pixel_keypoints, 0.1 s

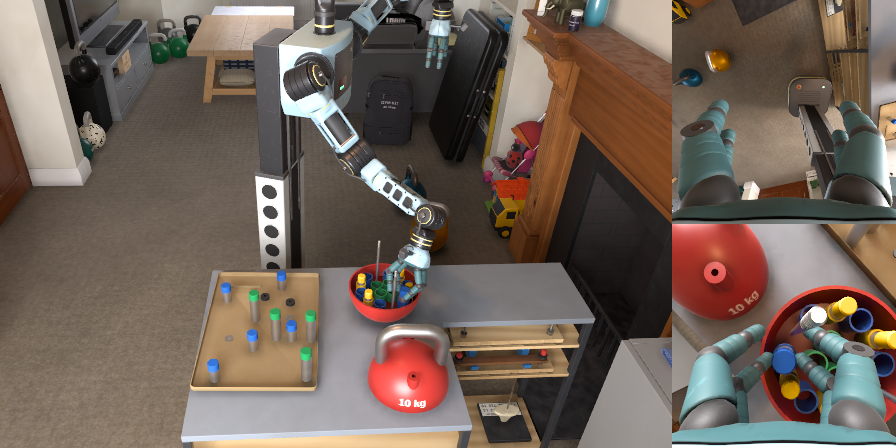R 184 185 1586, -33 93 18, -77 -37 52, 38, tips 19 -27 131, 19 27 131, -19 20 132, -19 -20 133. L 343 -563 1945, -2 83 56, -30 53 -80, 112, tips 19 66 131, 19 -66 131, -19 -66 131, -19 66 131. Base. Camera 1158, 2 -83 -56

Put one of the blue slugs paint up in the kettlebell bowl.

R580542504573608504556594504t500499500i500500500m500488496r500510497 L603198500 B500500500
